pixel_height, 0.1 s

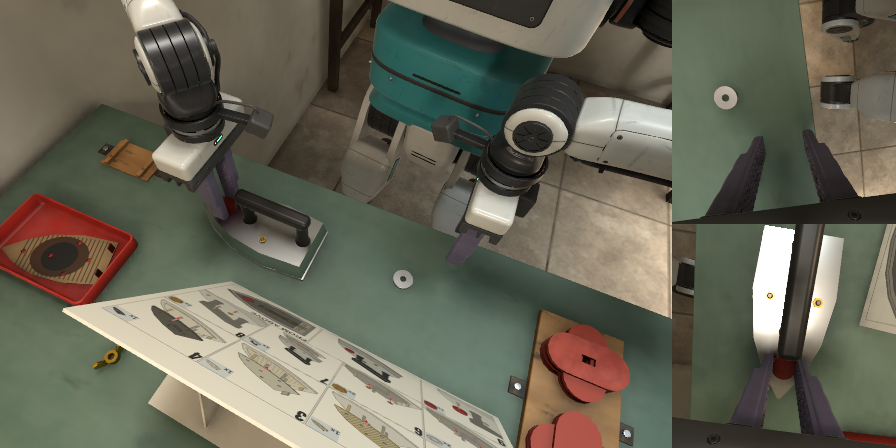R -152 522 352, 0 100 0, -41 0 -91, 26. L 211 527 289, 0 100 0, 41 0 91, 46. Base. Camera 580, 3 86 52, 100 -4 0

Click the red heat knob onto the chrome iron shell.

R225201058500500500519 L459242053500500500500 B500500500
